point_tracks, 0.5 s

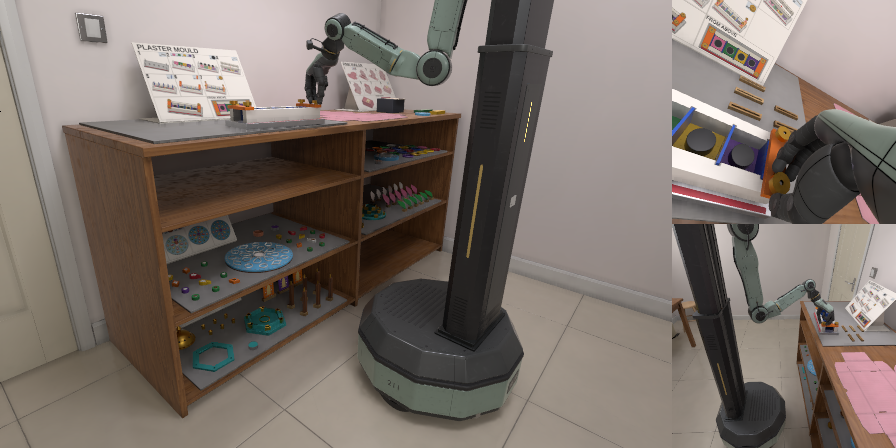R -74 -461 1429, -3 94 35, -47 -32 82, 23, tips 16 34 148, 31 76 150, 9 77 150, -14 51 68. Base. Camera 1045, 2 -94 -35
0: (315.3, 63.1, 1.387)
1: (317.6, 98.5, 1.411)
2: (312.6, 97.9, 1.447)
3: (0.016, 0.034, 0.148)
4: (0.031, 0.076, 0.150)
5: (0.009, 0.077, 0.150)
6: (-0.014, 0.051, 0.068)
base: (0.000, 0.000, 0.000)

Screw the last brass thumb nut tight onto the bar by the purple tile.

0: (315.3, 63.1, 1.387)
1: (319.2, 98.8, 1.400)
2: (311.1, 97.7, 1.458)
3: (0.019, 0.021, 0.148)
4: (0.031, 0.090, 0.150)
5: (0.009, 0.091, 0.150)
6: (-0.014, 0.049, 0.079)
